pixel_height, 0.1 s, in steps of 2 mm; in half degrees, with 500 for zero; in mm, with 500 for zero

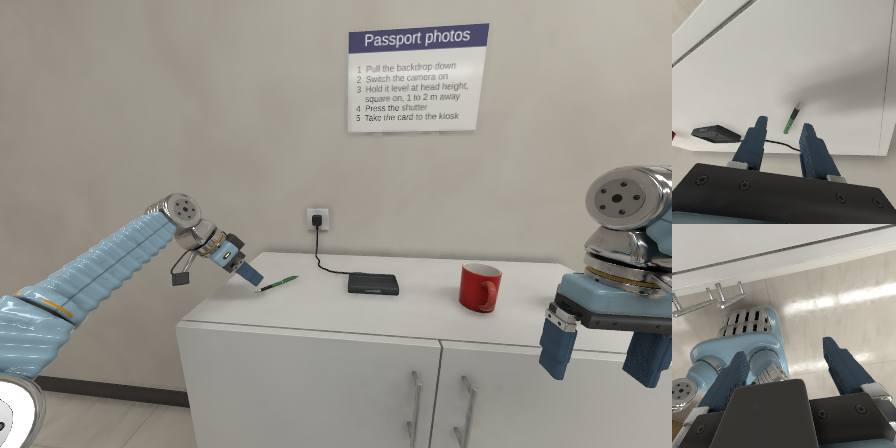R 342 252 244, 0 100 0, 99 0 -11, 94. L -213 257 521, 46 78 42, -70 4 71, 41. Camera 1200, 0 23 97, 100 0 0

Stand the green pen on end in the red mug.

R595366474 L260273467505504501500
